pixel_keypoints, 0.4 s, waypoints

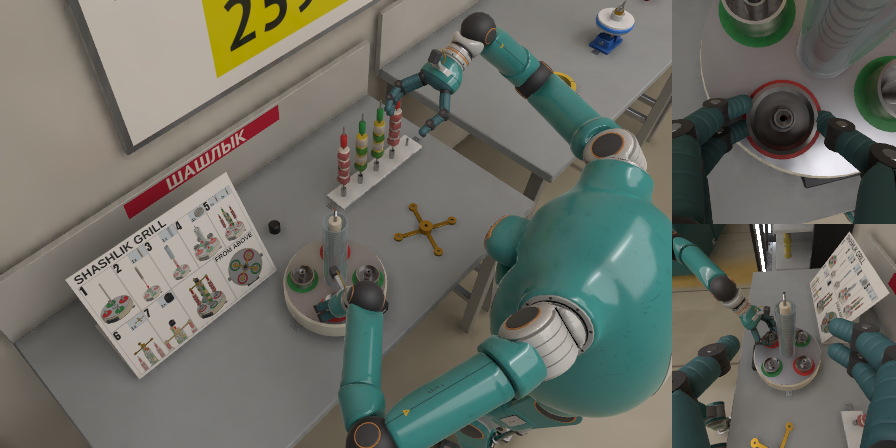R 149 -220 1264, -62 78 1, -71 -57 42, 74, tips 0 -46 146, 12 44 147, -12 46 146. L 1 185 1419, -25 17 95, 87 -40 29, 50, tips 0 33 145, 12 -34 147, -12 -34 146. Base. Camera 1334, 0 -60 -80

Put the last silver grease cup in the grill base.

R606274500588359499552324501t500500500i500500500m500501500 L513614502509610500490625503t500490498i500509499m500508499 B500500500
